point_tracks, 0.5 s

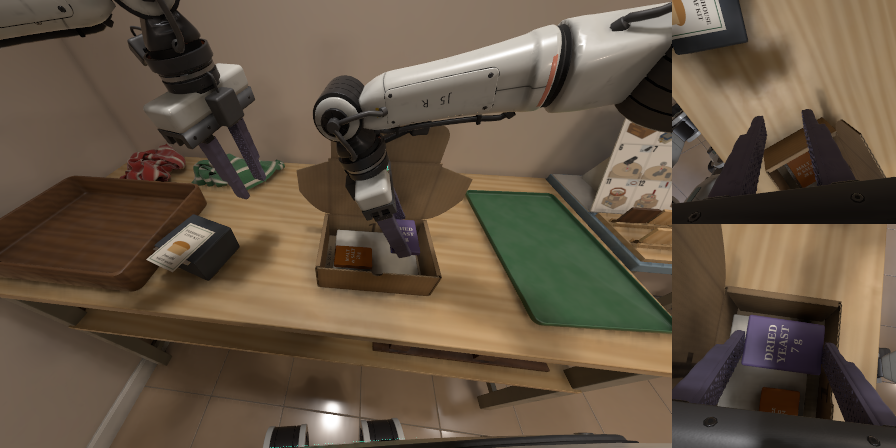R 128 16 447, 47 62 63, -9 74 -67, 84. L -158 -76 410, 10 59 80, 42 -75 51, 40. Base. Head -3 46. Camera 459, 0 -69 -72
0: (378.5, 187.5, 0.371)
1: (397.0, 212.5, 0.481)
2: (402.2, 252.5, 0.412)
10: (213.8, 117.9, 0.314)
11: (258.4, 171.0, 0.425)
12: (238.4, 192.5, 0.395)
base: (0.000, 0.000, 0.000)
head: (-0.051, 0.804)

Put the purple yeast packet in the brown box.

0: (376.3, 200.6, 0.392)
1: (394.4, 222.0, 0.501)
2: (398.9, 260.8, 0.434)
10: (213.6, 118.2, 0.314)
11: (258.3, 171.2, 0.425)
12: (238.2, 192.7, 0.395)
base: (0.000, 0.000, 0.001)
